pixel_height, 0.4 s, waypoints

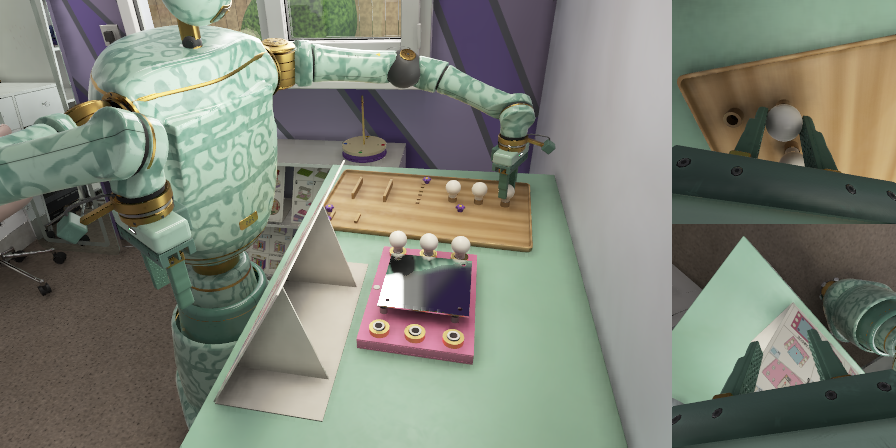R -250 418 515, 0 100 0, -72 0 69, 53. L 402 649 1129, 1 100 -2, -64 -1 -77, 38. Base. Camera 700, -4 54 84, 100 7 0

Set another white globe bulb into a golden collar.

R171287281 L509164125500500500490 B500500500
